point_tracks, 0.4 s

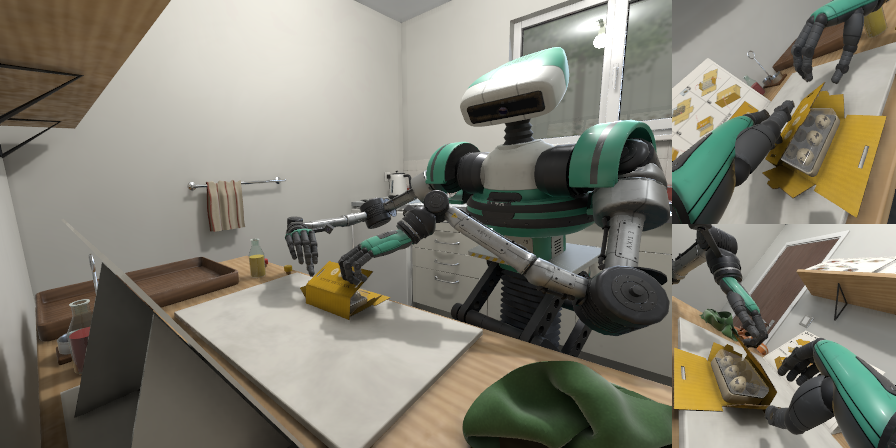R -61 103 791, 21 79 -58, 11 -61 -79, 42, tips 15 18 125, 21 75 126, 4 75 125, -12 76 122, -27 78 109. L 67 132 687, -20 97 14, 97 18 14, 0, tips 65 -96 80, 23 -80 104, 4 -84 111, -13 -78 106, -32 -69 91. Base. Camera 1162, -5 -99 -16
0: (303.5, 226.2, 0.861)
1: (310.1, 270.2, 0.816)
2: (311.4, 257.7, 0.767)
3: (0.015, 0.018, 0.125)
4: (0.021, 0.075, 0.126)
5: (0.004, 0.075, 0.125)
6: (-0.012, 0.076, 0.122)
7: (-0.027, 0.078, 0.109)
10: (378.2, 230.3, 0.670)
11: (370.3, 284.2, 0.688)
12: (361.5, 282.7, 0.686)
13: (0.065, -0.096, 0.080)
14: (0.023, -0.080, 0.104)
15: (0.004, -0.084, 0.111)
16: (-0.013, -0.078, 0.106)
17: (-0.032, -0.069, 0.091)
base: (0.000, 0.000, 0.000)

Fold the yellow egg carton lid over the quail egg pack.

0: (305.1, 227.9, 0.864)
1: (310.8, 272.1, 0.817)
2: (311.8, 258.2, 0.766)
3: (0.015, 0.015, 0.125)
4: (0.021, 0.078, 0.126)
5: (0.004, 0.078, 0.125)
6: (-0.012, 0.079, 0.122)
7: (-0.028, 0.081, 0.109)
10: (378.3, 230.5, 0.670)
11: (370.4, 284.4, 0.689)
12: (361.6, 282.9, 0.686)
13: (0.064, -0.096, 0.079)
14: (0.024, -0.080, 0.105)
15: (0.005, -0.084, 0.111)
17: (-0.032, -0.069, 0.092)
